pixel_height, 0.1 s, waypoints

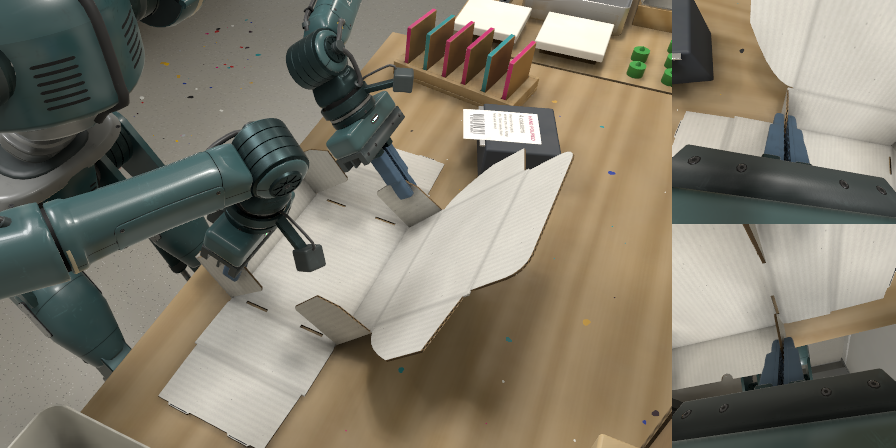R -125 587 505, -29 95 15, -47 0 -88, 3. L 92 581 643, 56 77 -30, -48 1 -88, 3. Base. Camera 660, 0 71 70, 100 0 0

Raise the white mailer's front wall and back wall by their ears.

R256283052492502486501 L381189058501503503499 B500500500
